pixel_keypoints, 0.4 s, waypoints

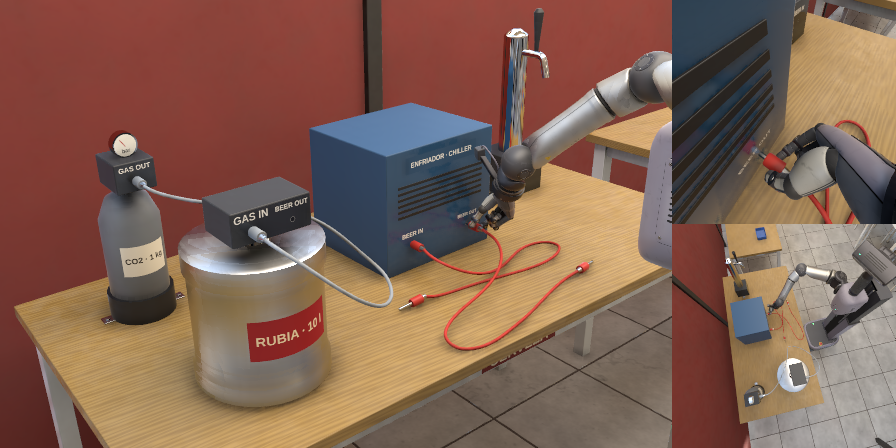R 306 3 1646, -65 64 41, 66 21 72, 9, tips 12 25 104, 13 55 105, 6 38 52, -9 36 47. Base. Camera 749, -4 -91 -41

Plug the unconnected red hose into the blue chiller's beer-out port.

R685452488638502492648508494t500498500i500500500m500500500r500499501 B500500499
